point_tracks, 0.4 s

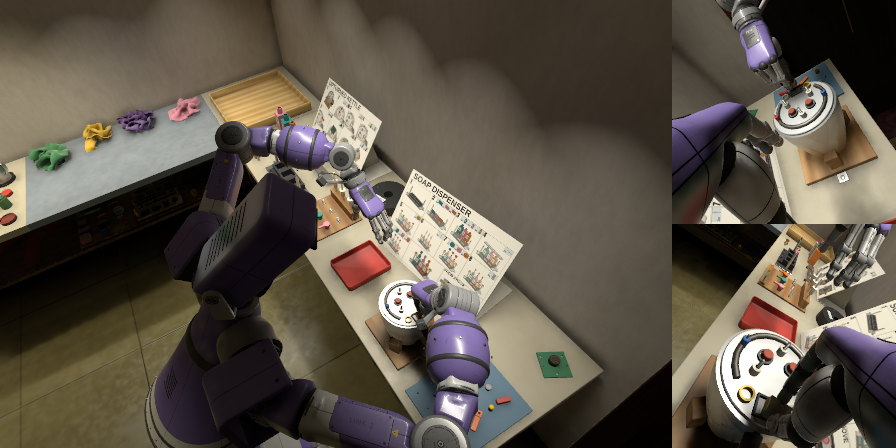R 222 228 1059, 11 67 74, -35 -67 66, 4, tips 15 34 124, 15 62 125, 6 45 63, -11 43 56. L 92 12 1179, 11 66 74, -62 -53 57, 96, tips 15 12 123, 21 -106 124, 4 -106 125, -13 -107 122. Base. Camera 1151, -11 -67 -74
0: (423.3, 285.8, 0.971)
1: (423.3, 315.5, 1.051)
2: (418.7, 307.8, 1.067)
3: (0.015, 0.034, 0.124)
4: (0.015, 0.062, 0.125)
5: (0.006, 0.045, 0.063)
6: (-0.011, 0.043, 0.056)
10: (364.8, 197.4, 1.090)
11: (354.0, 216.4, 1.212)
12: (381.0, 238.3, 1.146)
13: (0.015, 0.012, 0.123)
14: (0.021, -0.106, 0.124)
15: (0.004, -0.106, 0.125)
16: (-0.013, -0.107, 0.122)
base: (0.000, 0.000, 0.000)

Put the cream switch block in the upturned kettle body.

0: (420.1, 283.9, 0.979)
1: (420.4, 312.6, 1.061)
2: (415.8, 306.8, 1.074)
3: (0.015, 0.043, 0.122)
4: (0.017, 0.052, 0.122)
10: (364.8, 197.3, 1.090)
11: (354.0, 216.4, 1.212)
12: (381.0, 238.2, 1.146)
